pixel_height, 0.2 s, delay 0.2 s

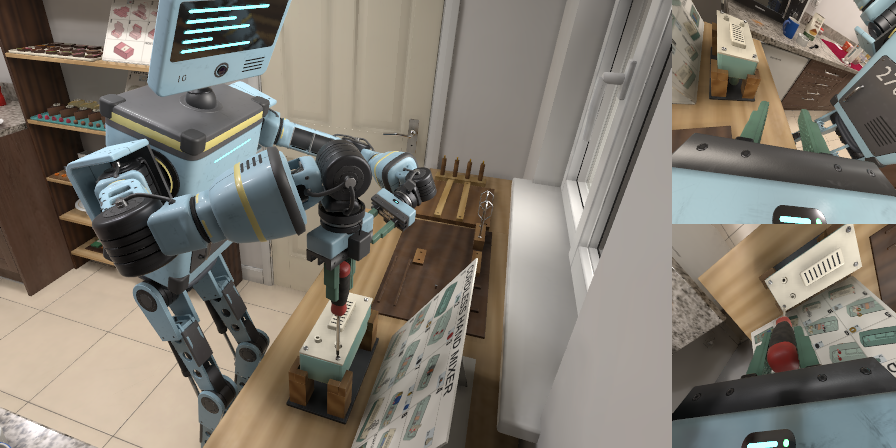R 14 460 590, 0 100 0, 61 0 80, 29. L 87 578 960, -71 36 -61, -70 -24 67, 42. Base. Camera 760, 1 50 87, 100 -2 0

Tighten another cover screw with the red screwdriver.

R339290291500488500472 L366231182500500500500 B500500500
